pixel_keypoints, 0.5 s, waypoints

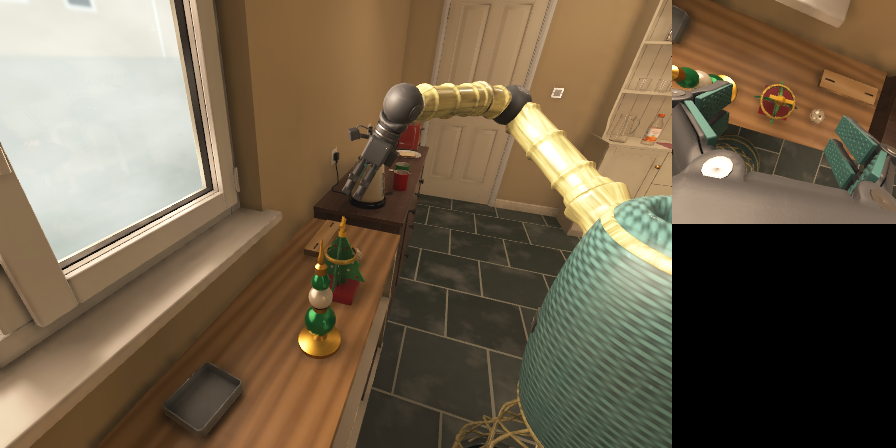R 55 -97 814, -41 74 54, 29 -46 84, 112. Camera 665, 4 -88 -48

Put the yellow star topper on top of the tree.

R543382495514455496526428496
